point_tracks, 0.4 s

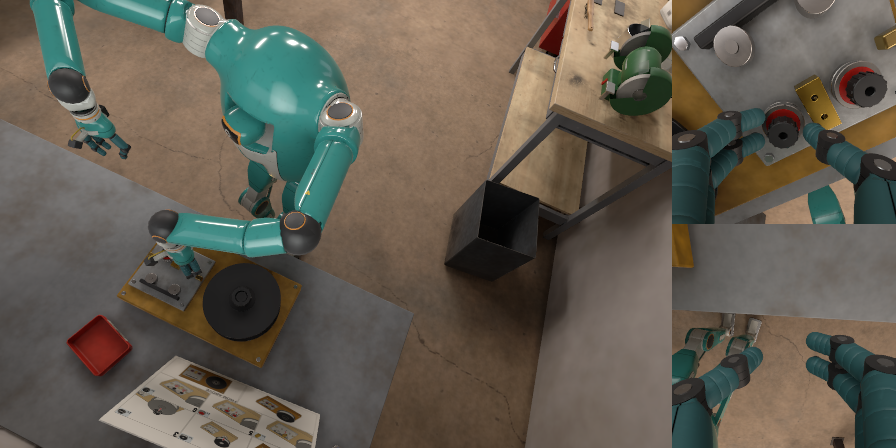R -608 -198 1001, -14 42 90, -95 -33 1, 36, tips 0 -27 146, 12 26 147, -12 26 147. L -407 107 1012, -15 43 89, -54 -79 30, 32, tips 0 25 146, 12 -24 147, -12 -24 146. Base. Camera 1103, 14 -43 -89
0: (92.5, 120.9, 0.894)
1: (122.2, 153.7, 1.001)
2: (102.9, 147.1, 1.002)
3: (0.000, -0.027, 0.146)
4: (0.012, 0.026, 0.147)
5: (-0.012, 0.026, 0.147)
10: (177.4, 245.1, 0.905)
11: (183.7, 254.1, 1.020)
12: (191.6, 269.4, 1.004)
13: (0.000, 0.025, 0.146)
14: (0.012, -0.024, 0.147)
15: (-0.012, -0.024, 0.146)
base: (0.000, 0.000, 0.000)

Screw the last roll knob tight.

0: (92.5, 120.8, 0.894)
1: (122.2, 153.6, 1.001)
2: (102.9, 147.0, 1.001)
3: (0.000, -0.026, 0.145)
4: (0.012, 0.027, 0.147)
10: (177.1, 245.5, 0.905)
11: (177.5, 260.6, 1.009)
12: (196.7, 263.3, 1.014)
